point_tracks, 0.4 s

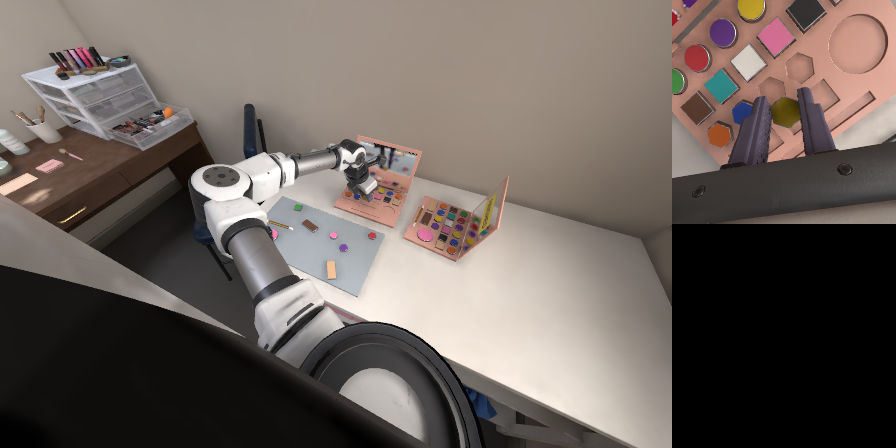R 110 -102 808, 31 41 86, 60 62 -51, 24. Base. Camera 623, 0 -62 -78
0: (358.1, 175.2, 0.705)
1: (361.5, 191.4, 0.819)
2: (369.7, 198.2, 0.797)
base: (0.000, 0.000, 0.000)

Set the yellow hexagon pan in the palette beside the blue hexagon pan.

0: (358.7, 173.0, 0.724)
1: (362.8, 189.5, 0.837)
2: (369.6, 195.7, 0.816)
